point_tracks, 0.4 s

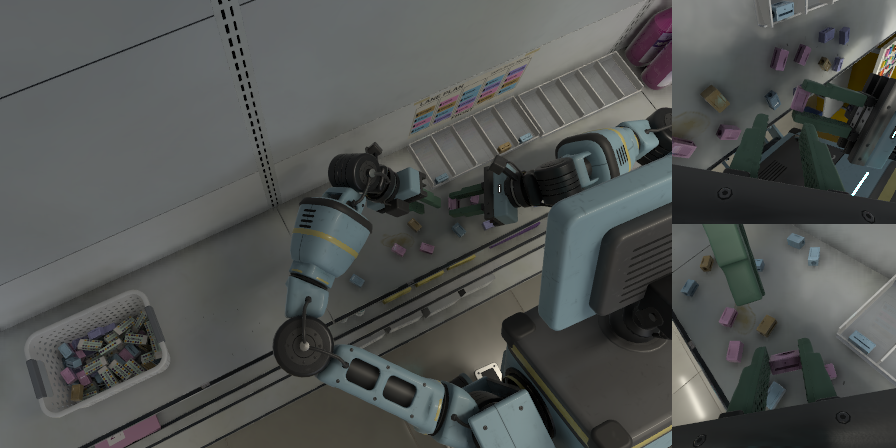R 246 -40 1141, -75 18 64, 9 -93 36, 28. L 182 -38 1113, 72 25 65, 69 -28 -67, 31. Base. Camera 2136, 1 -34 -94
0: (511.1, 190.8, 1.064)
1: (455.3, 214.1, 1.133)
2: (455.5, 192.8, 1.150)
10: (386.4, 186.5, 1.035)
11: (436.6, 200.2, 1.096)
12: (416.2, 207.7, 1.130)
base: (0.000, 0.000, 0.000)

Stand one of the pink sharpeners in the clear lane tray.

0: (520.1, 155.9, 1.075)
1: (471.6, 180.1, 1.165)
2: (478.0, 165.0, 1.185)
10: (361.6, 206.0, 1.017)
11: (397.0, 218.1, 1.111)
12: (376.9, 233.3, 1.122)
